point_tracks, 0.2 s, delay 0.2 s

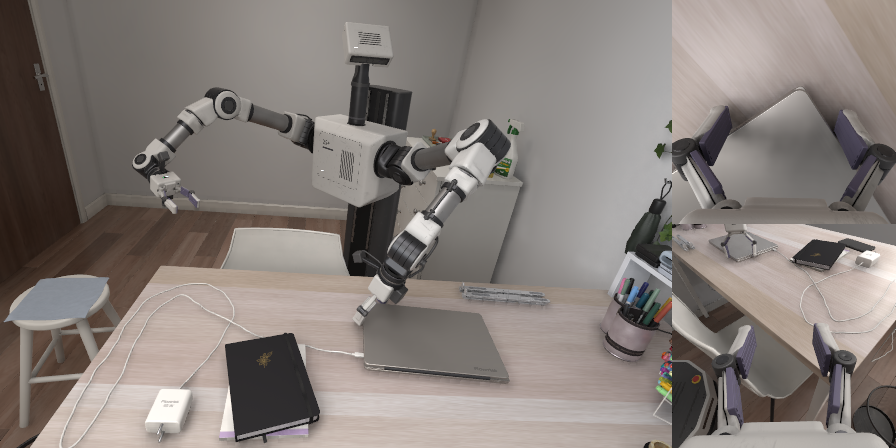R -431 -54 1071, 70 58 -42, -66 28 -70, 56. L 84 221 943, -33 74 58, 63 -29 72, 96. Camera 1353, 8 -89 -44
0: (162.9, 181.5, 1.121)
1: (196.3, 200.8, 1.097)
2: (171.2, 207.3, 1.044)
10: (387.9, 279.4, 0.873)
11: (380.9, 300.6, 0.985)
12: (354.8, 321.9, 0.901)

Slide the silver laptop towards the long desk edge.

0: (163.2, 181.5, 1.121)
1: (196.6, 200.8, 1.097)
2: (171.5, 207.3, 1.043)
10: (389.8, 280.5, 0.871)
11: (382.6, 301.6, 0.983)
12: (356.9, 323.3, 0.899)
